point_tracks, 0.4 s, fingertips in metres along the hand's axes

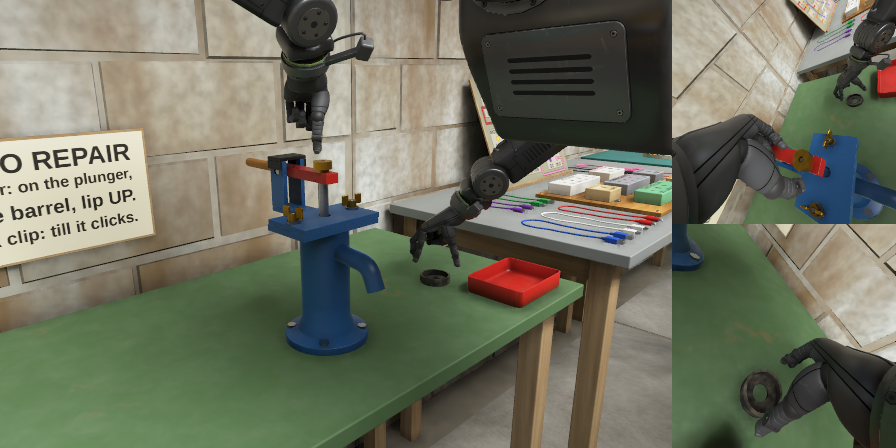R 209 72 1076, 2 96 27, -88 -11 45, 76, tips 12 -6 105, 20 81 107, 5 85 105, -8 34 55, -18 33 50. L -28 -122 774, 1 96 28, 3 28 -96, 28, tips 13 -11 104, 13 -68 106, 6 -36 62, -8 -34 55, -18 -33 50. Base. Camera 414, -2 -96 -27
0: (436.7, 201.8, 1.043)
1: (457.5, 260.9, 1.054)
2: (412.9, 254.5, 1.097)
3 thumb: (0.012, -0.006, 0.105)
4 index: (0.020, 0.081, 0.107)
5 middle: (0.005, 0.085, 0.105)
6 ring: (-0.008, 0.034, 0.055)
7 little: (-0.018, 0.033, 0.050)
10: (314.4, 58.8, 0.741)
11: (316.1, 144.3, 0.751)
12: (316.3, 140.4, 0.798)
13 thumb: (0.013, -0.011, 0.104)
14 index: (0.013, -0.068, 0.106)
15 middle: (0.006, -0.036, 0.062)
16 ring: (-0.008, -0.034, 0.055)
17 little: (-0.018, -0.033, 0.050)
base: (0.000, 0.000, 0.000)

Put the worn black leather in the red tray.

0: (435.9, 208.4, 1.046)
1: (456.7, 267.2, 1.057)
2: (412.0, 260.4, 1.101)
4 index: (0.020, 0.085, 0.105)
7 little: (-0.018, 0.033, 0.049)
10: (270.4, 46.0, 0.669)
11: (272.2, 142.2, 0.664)
12: (276.7, 135.7, 0.740)
13 thumb: (0.013, 0.010, 0.104)
14 index: (0.013, -0.088, 0.104)
17 little: (-0.017, -0.033, 0.050)
